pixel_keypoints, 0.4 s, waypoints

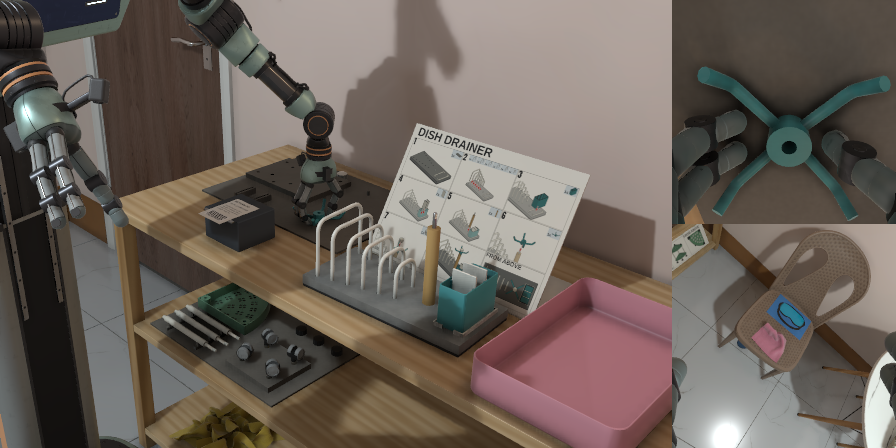R -269 -13 886, 47 88 -7, -10 -3 -100, 126, tips 0 -75 146, 12 74 147, -12 74 147. L -43 -23 1902, -2 90 44, 84 -22 50, 50, tips 0 34 145, 12 -33 147, -12 -33 147. Base. Camera 1606, 1 -90 -43

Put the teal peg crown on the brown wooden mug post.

R210343499282485500229478500t500500500i500500500m500500500 L482415500491481499471488502t500495500i500505500m500505500 B500500500
